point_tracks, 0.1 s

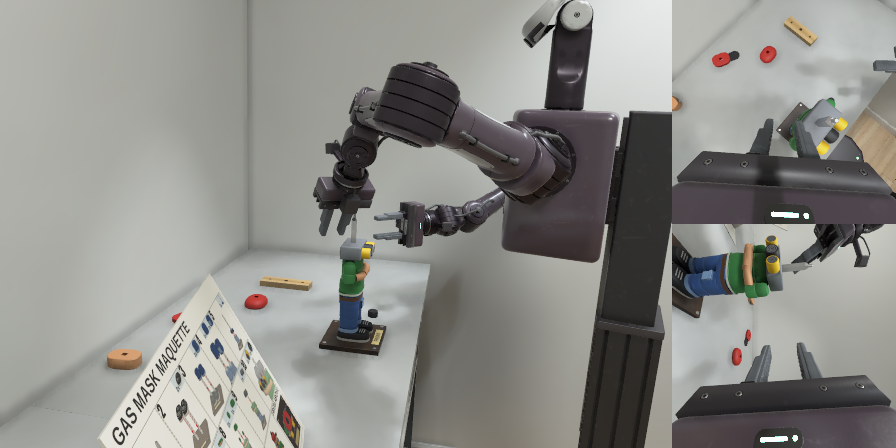R 109 8 1388, -89 8 -45, 3 -97 -22, 36. L -8 10 1166, -25 75 61, 91 -3 41, 30. Base. Camera 536, 3 -97 -22
0: (417.9, 222.5, 1.443)
1: (378.0, 237.3, 1.395)
2: (379.0, 215.3, 1.382)
10: (346.5, 182.2, 1.093)
11: (342.3, 227.2, 1.177)
12: (320.3, 228.0, 1.156)
base: (0.000, 0.000, 0.000)

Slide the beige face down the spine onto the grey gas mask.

0: (417.9, 222.4, 1.442)
1: (378.0, 237.2, 1.394)
2: (379.0, 215.2, 1.381)
10: (325.6, 196.3, 1.089)
11: (322.9, 239.8, 1.181)
12: (287.3, 242.9, 1.129)
